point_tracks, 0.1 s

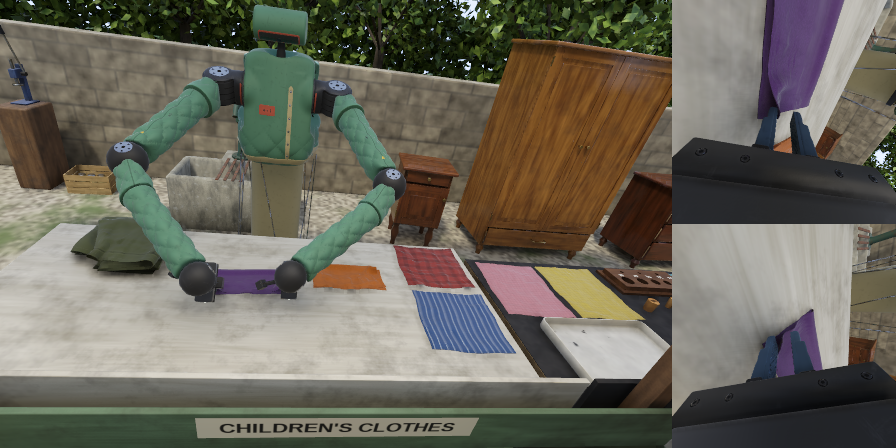R -386 191 1079, -15 24 96, 3 -97 25, 20. L -156 195 1129, -15 25 96, 3 -97 25, 20. Base. Camera 1565, 12 -87 -48
0: (204.3, 280.5, 0.964)
1: (211.8, 290.1, 1.074)
2: (213.3, 277.3, 1.084)
10: (288.7, 278.8, 1.015)
11: (288.2, 276.1, 1.134)
12: (287.5, 288.3, 1.124)
base: (0.000, 0.000, 0.000)

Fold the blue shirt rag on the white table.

0: (203.8, 280.3, 0.958)
1: (211.4, 289.9, 1.068)
2: (212.9, 277.1, 1.078)
10: (288.7, 278.6, 1.009)
11: (288.2, 275.9, 1.129)
12: (287.5, 288.1, 1.119)
